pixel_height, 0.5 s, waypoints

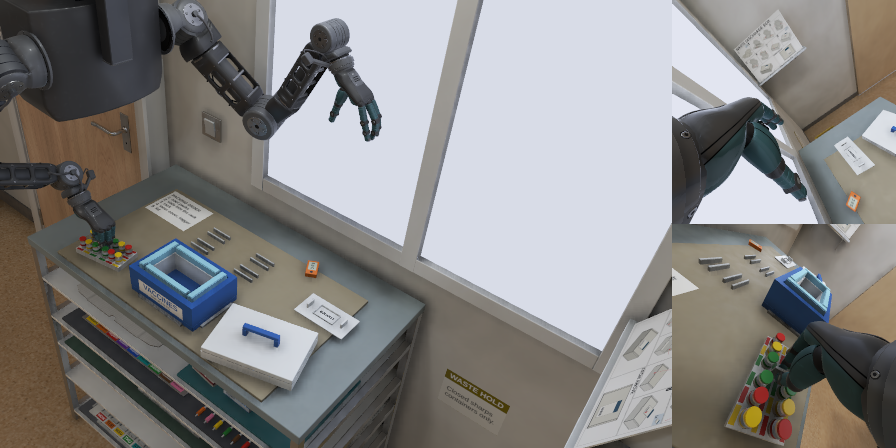R -543 1212 1413, 0 100 1, 86 1 -51, 0, tips 15 39 124, 16 54 125, 6 44 68, -10 40 60. L 115 745 1380, 0 100 0, -77 0 63, 96, tips 15 12 123, 21 -106 124, 4 -106 125, -13 -107 122. Base. Camera 1270, 6 60 79, 99 -11 0

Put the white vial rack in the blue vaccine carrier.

R104236079500500500500t501511496i502488495m500500496r500501497 B500500500
